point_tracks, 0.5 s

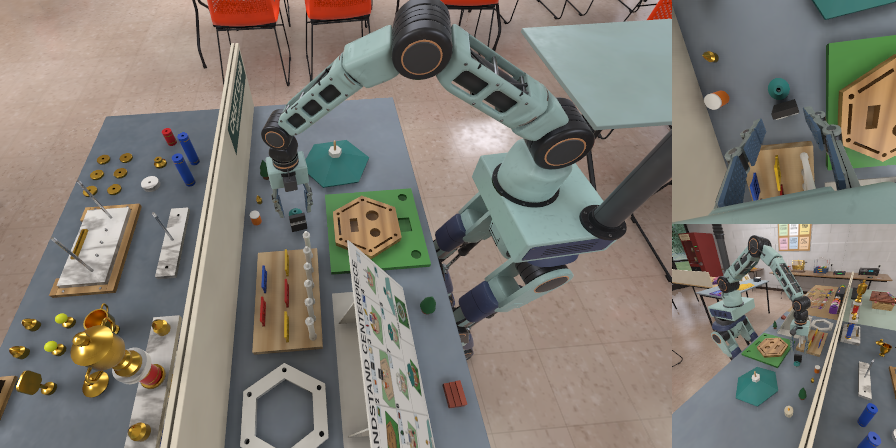R -118 -47 1016, 2 58 82, 97 -20 12, 64. Base. Camera 1659, -2 -58 -82
0: (288.1, 178.0, 0.918)
1: (278.8, 209.5, 1.011)
2: (308.0, 203.7, 1.021)
base: (0.000, 0.000, 0.000)

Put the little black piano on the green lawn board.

0: (289.5, 181.7, 0.930)
1: (280.6, 213.2, 1.022)
2: (309.2, 206.3, 1.034)
